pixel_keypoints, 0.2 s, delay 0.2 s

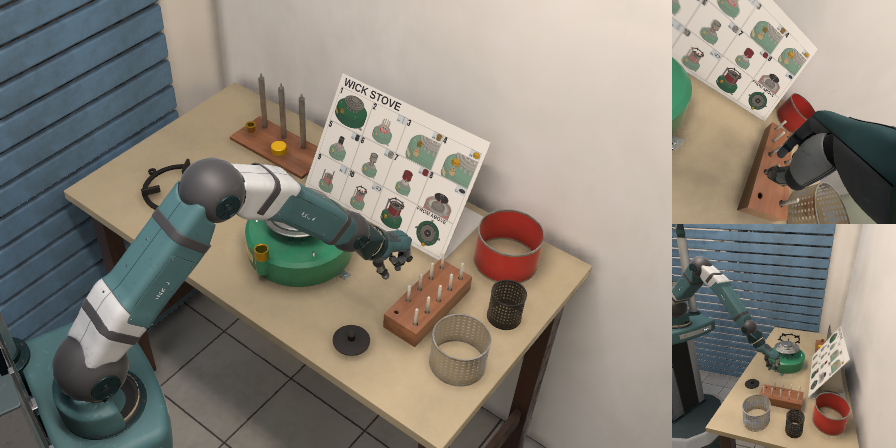R 116 95 1738, 5 68 73, 80 -46 38, 8, tips 15 30 125, 16 63 125, 7 43 74. Base. Camera 1427, 0 -71 -70

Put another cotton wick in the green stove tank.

R580548480574610481583603479t500500500i500500500m500500500
